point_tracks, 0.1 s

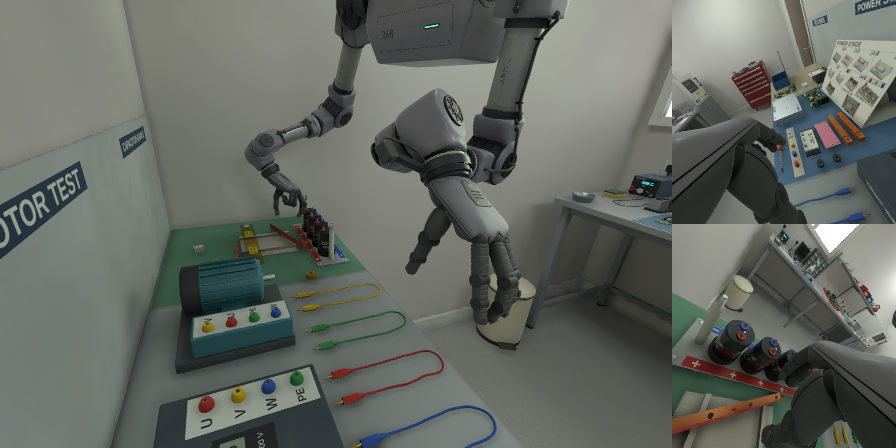R -164 -40 1076, -6 98 20, 100 7 -4, 60, tips 15 9 124, 24 84 126, 5 84 125, -11 40 66, -27 38 59. L 139 80 396, -18 94 27, -52 -33 79, 96, tips 15 12 123, 26 -105 124, 5 -106 125, -16 -106 122, -40 -102 103. Base. Camera 499, 2 -92 -39
0: (288.5, 176.3, 1.053)
1: (275.8, 210.6, 1.078)
2: (299.0, 212.3, 1.075)
3: (0.015, 0.009, 0.124)
4: (0.024, 0.084, 0.126)
5: (0.005, 0.084, 0.125)
6: (-0.011, 0.040, 0.066)
7: (-0.027, 0.038, 0.059)
10: (473.6, 194.0, 0.364)
11: (411.9, 265.9, 0.442)
12: (485.9, 311.2, 0.351)
13: (0.015, 0.012, 0.123)
14: (0.026, -0.105, 0.124)
15: (0.005, -0.106, 0.125)
16: (-0.016, -0.106, 0.122)
17: (-0.040, -0.102, 0.103)
base: (0.000, 0.000, 0.000)

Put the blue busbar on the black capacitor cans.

0: (288.6, 176.3, 1.053)
1: (275.9, 210.6, 1.078)
2: (299.0, 212.3, 1.075)
3: (0.015, 0.010, 0.124)
4: (0.024, 0.085, 0.126)
6: (-0.011, 0.041, 0.065)
10: (473.6, 193.9, 0.364)
11: (411.9, 265.8, 0.442)
12: (485.9, 311.1, 0.351)
base: (0.001, 0.000, 0.003)
